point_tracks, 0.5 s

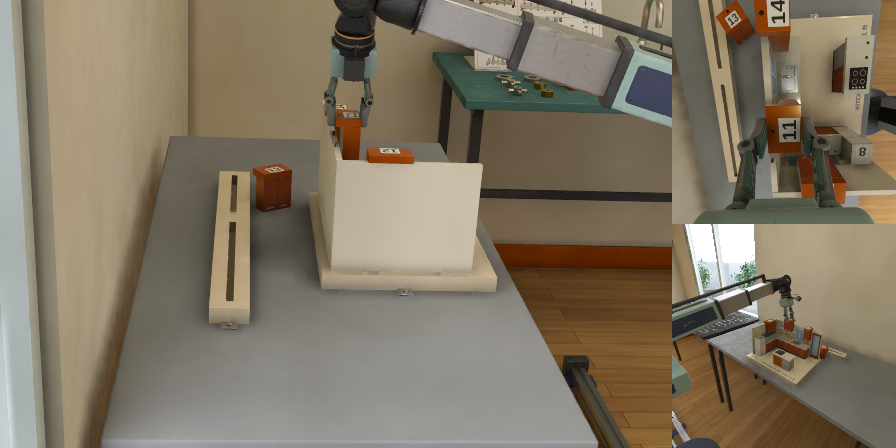R 19 -179 1807, -7 80 60, 100 2 8, 40. Camera 717, 5 -93 -37
0: (352.0, 49.9, 1.736)
1: (328.2, 114.2, 1.805)
2: (364.6, 115.3, 1.810)

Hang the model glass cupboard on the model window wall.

0: (346.6, 59.8, 1.742)
1: (326.1, 123.6, 1.811)
2: (356.5, 124.5, 1.815)
